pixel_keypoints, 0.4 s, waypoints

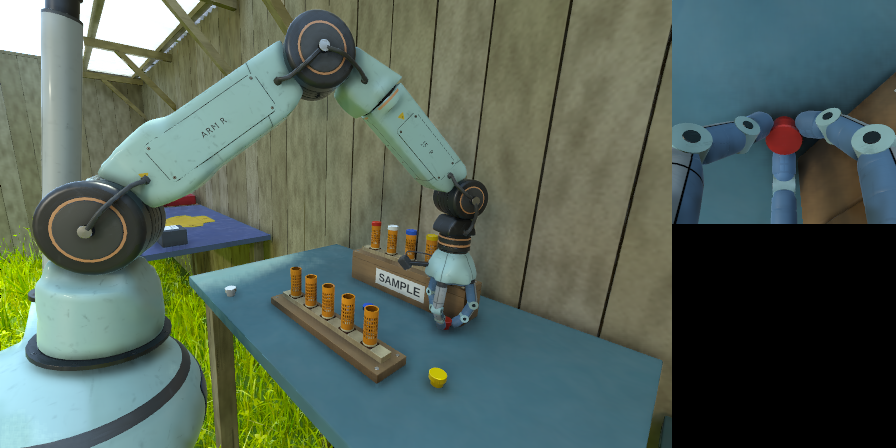R 223 195 630, -3 98 22, 64 -15 75, 21, tips 0 -18 146, 16 9 146, -17 10 146. Base. Camera 346, 2 -97 -22

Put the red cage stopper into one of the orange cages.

R612525481602614490608606473t500516492i479488487m521487488 B500500500
